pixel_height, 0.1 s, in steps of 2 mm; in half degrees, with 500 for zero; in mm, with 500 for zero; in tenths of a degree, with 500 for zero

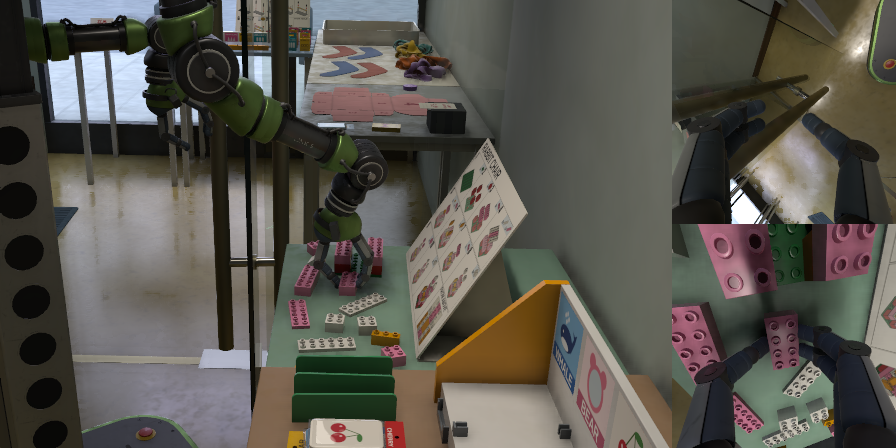R 37 656 1344, 20 98 -3, 97 -21 -13, 25, tips 0 -22 144, 12 20 146, -12 20 146. L -306 470 1678, 49 85 21, -78 53 -34, 41, tips 0 29 145, 12 -28 147, -12 -28 147. Base. Camera 1436, 1 37 93, 100 -2 0

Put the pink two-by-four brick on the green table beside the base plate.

R347279390500500500487t500500500 L195136483500500500501t500500500i500499500m500499500 B500500500
